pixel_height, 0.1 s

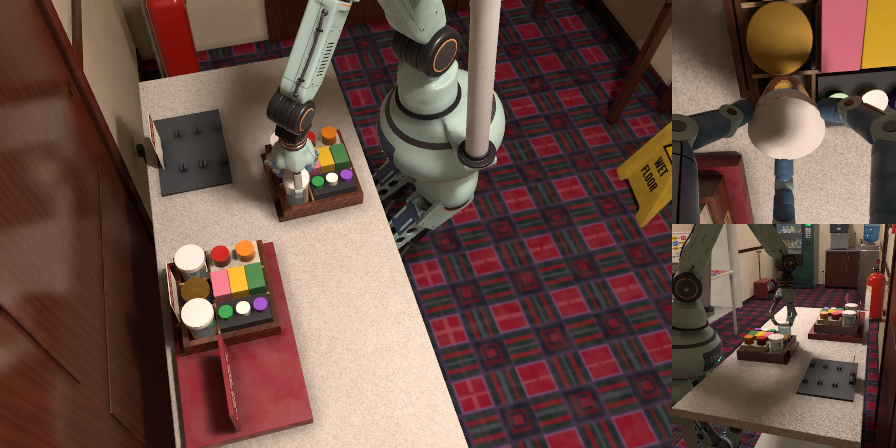R -100 1145 891, -3 99 11, 95 7 -32, 57, tips 0 -35 146, 33 20 146, -31 18 146. Base. Camera 1260, 0 83 55, 100 0 0

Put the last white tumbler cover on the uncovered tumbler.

R294176112499500501485t500508498i490494498m510494497
